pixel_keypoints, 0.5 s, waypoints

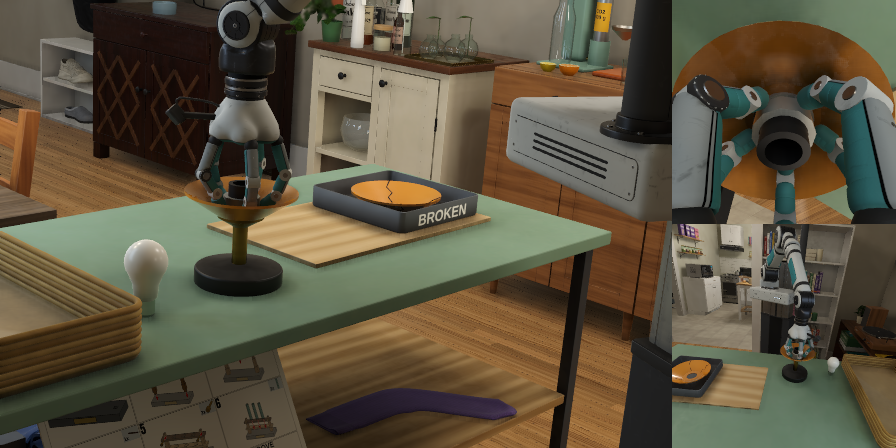R -136 -36 1612, -6 96 28, 82 -11 56, 51, tips 0 -34 146, 31 -12 146, 21 25 147, -18 28 146, -32 -8 146. Camera 554, 7 -96 -28

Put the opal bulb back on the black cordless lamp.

R409309494378437488431429498t500490500i510498501m505510500r493508500l490495500
